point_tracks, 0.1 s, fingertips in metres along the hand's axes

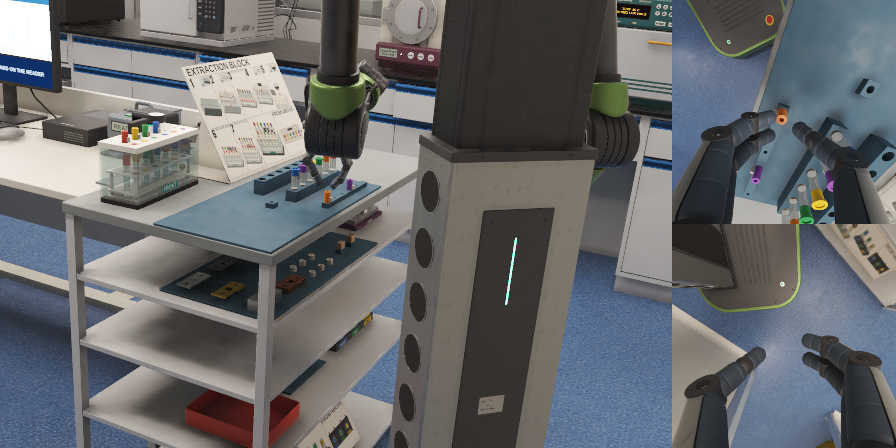R 362 195 1696, -6 94 33, -32 -33 89, 39, tips 0 -29 145, 12 28 147, -12 28 147. L -20 -99 1798, -6 94 33, -98 -12 14, 17, tips 0 18 146, 12 -17 147, -12 -16 147. Base. Camera 1435, 7 -94 -33
0: (514.3, 262.8, 1.656)
1: (513.7, 321.7, 1.669)
2: (499.5, 309.4, 1.722)
3 thumb: (0.000, -0.029, 0.145)
4 index: (0.012, 0.028, 0.147)
5 middle: (-0.012, 0.028, 0.147)
10: (329.4, 126.2, 1.758)
11: (317.9, 177.9, 1.800)
12: (334.3, 179.7, 1.795)
13 thumb: (0.000, 0.018, 0.146)
14 index: (0.012, -0.017, 0.147)
15 middle: (-0.012, -0.016, 0.147)
base: (0.000, 0.000, 0.000)

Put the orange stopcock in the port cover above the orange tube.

0: (514.3, 262.9, 1.656)
1: (513.7, 321.7, 1.669)
2: (499.5, 309.4, 1.722)
3 thumb: (0.000, -0.029, 0.146)
10: (328.9, 128.7, 1.759)
11: (317.4, 180.3, 1.802)
12: (333.9, 182.1, 1.797)
15 middle: (-0.012, -0.017, 0.147)
